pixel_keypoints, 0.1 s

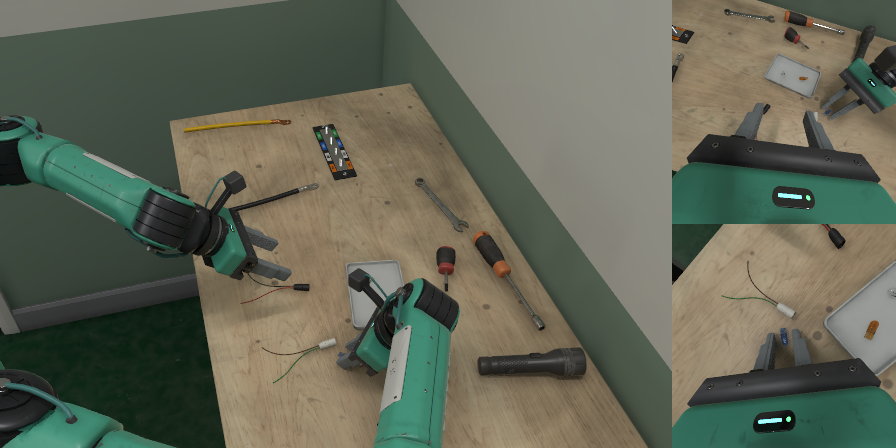R 22 210 1127, -50 43 75, 44 -63 65, 24. L -97 55 1116, 69 30 66, 36 64 -67, 60. Camera 944, -1 -73 -69

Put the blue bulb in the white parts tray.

R553657500509699507515685493 L379517501446575501432525500
